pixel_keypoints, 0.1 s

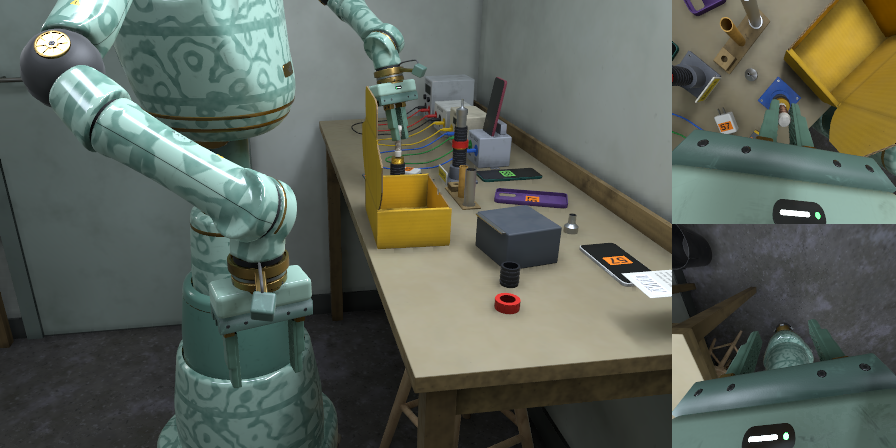R -85 176 749, 2 93 38, -92 16 -35, 66. L 149 -208 1429, 19 97 15, -81 24 -53, 15. Base. Camera 1346, -3 -92 -39

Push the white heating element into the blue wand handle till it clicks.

L553293501559371504566369498 B500500500
